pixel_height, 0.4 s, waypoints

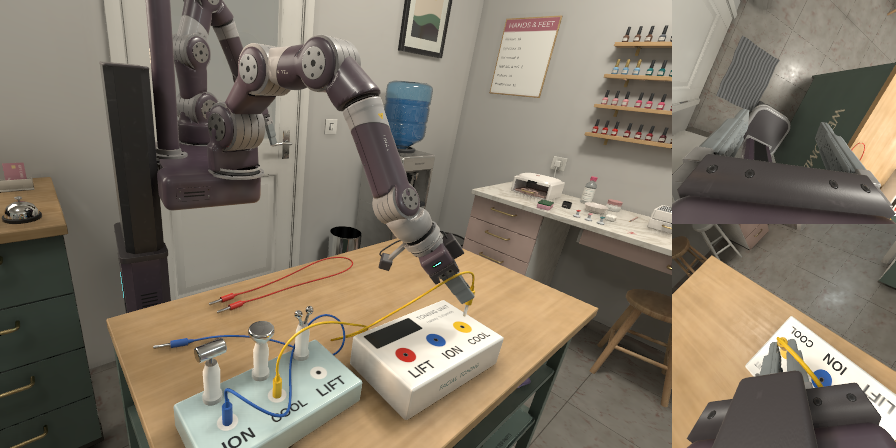R 275 351 605, 69 73 -1, -6 4 -100, 13. L -250 236 1376, 29 96 7, 82 -20 -54, 94. Base. Camera 499, 3 36 93, 100 -9 0

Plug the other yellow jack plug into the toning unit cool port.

R461299129499500500487 L262141263500500500500
